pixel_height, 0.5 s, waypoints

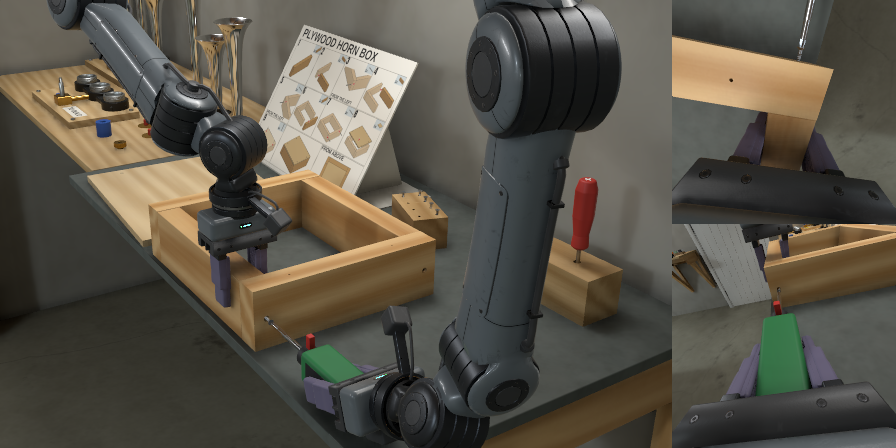R -4 575 860, -51 34 79, 84 1 54, 46. L -133 559 1063, 0 100 0, -84 0 -54, 42. Base. Camera 612, 0 40 92, 100 0 0

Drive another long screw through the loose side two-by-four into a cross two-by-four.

R327377037500500501490 L243292053499500499490 B500500500
